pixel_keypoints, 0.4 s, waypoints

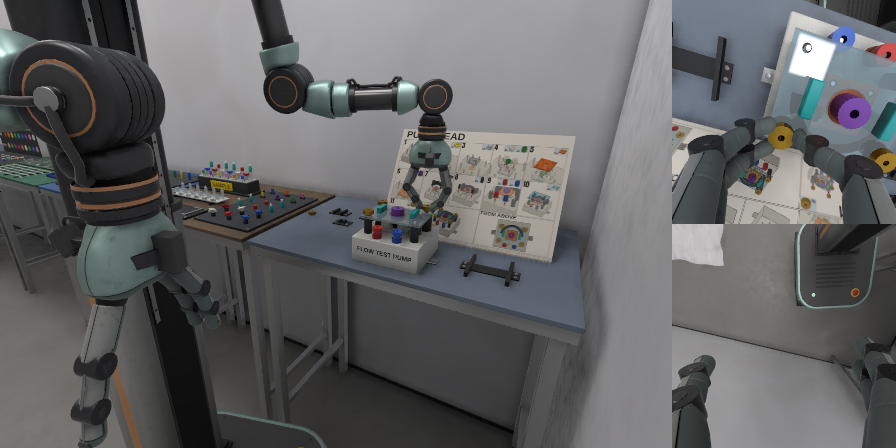R -168 129 337, 1 94 35, 23 -35 91, 126, tips 0 -75 146, 12 74 147, -12 74 147. L 209 -46 822, 2 93 36, -95 -9 29, 14, tips 0 15 145, 12 -15 146, -12 -16 146. Base. Camera 374, -2 -94 -35

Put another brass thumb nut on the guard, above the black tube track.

R296528500 L594391502586467506592470497t500486494i500512496m500513495
